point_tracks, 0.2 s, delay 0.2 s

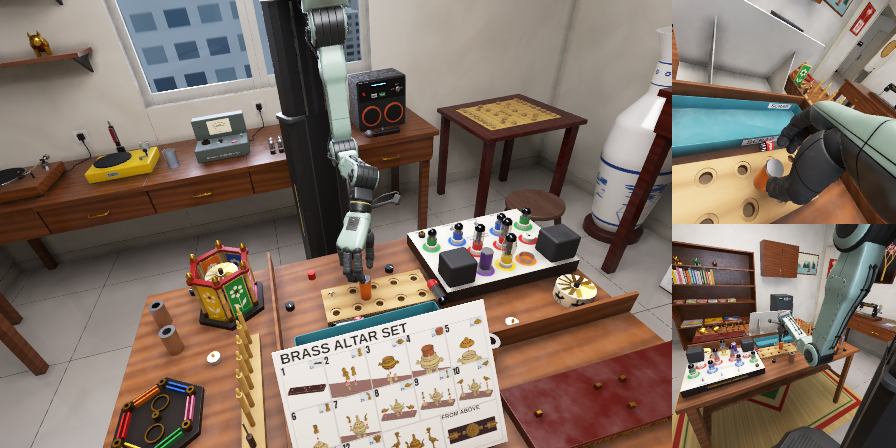R 79 131 1020, 19 88 44, -50 48 -72, 50, tips 19 21 148, 31 91 150, 8 91 150, -13 49 80. Base. Camera 818, -10 -82 -56
0: (356.0, 232.8, 0.966)
1: (368.4, 262.6, 1.045)
2: (357.4, 276.7, 0.994)
3: (0.019, 0.021, 0.148)
4: (0.031, 0.091, 0.150)
5: (0.008, 0.091, 0.150)
6: (-0.013, 0.049, 0.080)
base: (0.000, 0.000, 0.000)

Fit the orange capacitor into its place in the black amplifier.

0: (356.1, 238.7, 0.978)
1: (367.9, 268.3, 1.054)
2: (358.0, 281.3, 1.008)
3: (0.019, 0.025, 0.148)
4: (0.031, 0.088, 0.150)
5: (0.008, 0.090, 0.150)
6: (-0.013, 0.049, 0.079)
